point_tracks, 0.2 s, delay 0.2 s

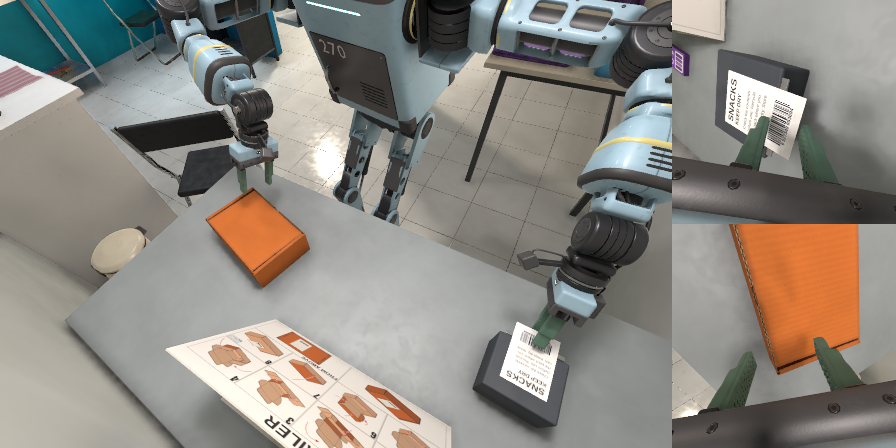R -215 -109 813, -13 74 65, -71 39 -58, 66. L 382 205 562, -20 88 43, 52 -28 80, 34. Base. Camera 700, -11 -59 -80
0: (253.2, 141.7, 0.735)
1: (268.7, 177.9, 0.838)
2: (241.1, 187.8, 0.788)
10: (575.2, 281.7, 0.510)
11: (539.6, 324.8, 0.584)
12: (540.2, 341.4, 0.541)
base: (0.000, 0.000, 0.000)

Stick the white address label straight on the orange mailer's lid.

0: (253.3, 141.7, 0.734)
1: (263.1, 179.9, 0.827)
2: (247.3, 185.5, 0.799)
10: (576.1, 282.3, 0.506)
11: (540.3, 330.5, 0.567)
12: (540.6, 337.0, 0.550)
